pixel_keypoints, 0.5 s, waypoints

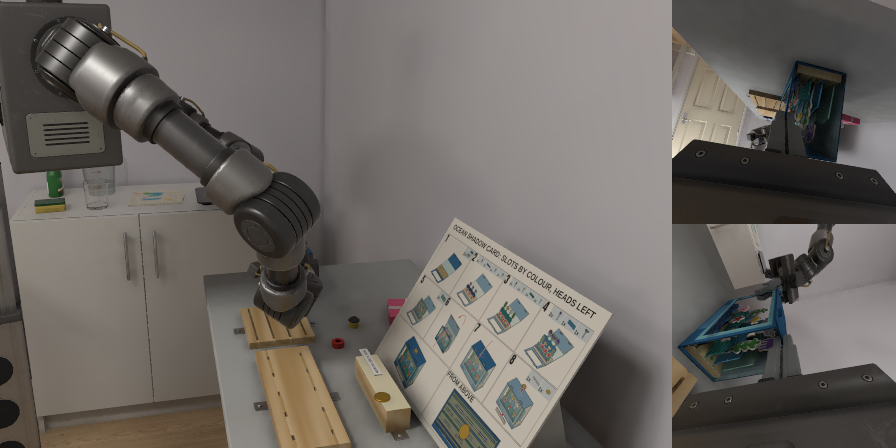R -90 65 1398, -10 -30 95, -1 -95 -30, 1. L -163 58 1535, 22 78 -58, 96 -7 26, 1. Base. Camera 602, 1 -95 -30

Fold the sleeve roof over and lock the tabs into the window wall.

R460574500458557503458529498 L424477501435535500429535501 B500500500
